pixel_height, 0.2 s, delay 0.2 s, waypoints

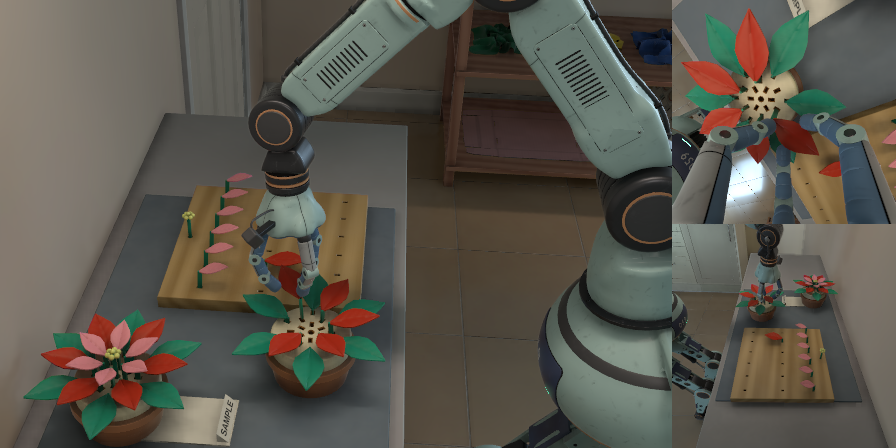R -40 832 1010, 7 99 -14, -48 15 86, 34, tips 0 -19 147, 26 15 148, -23 12 147. Base. Camera 976, 1 59 81, 100 -2 0

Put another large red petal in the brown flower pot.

R296283140504496507487t500499500i497499500m503499499 B499500500
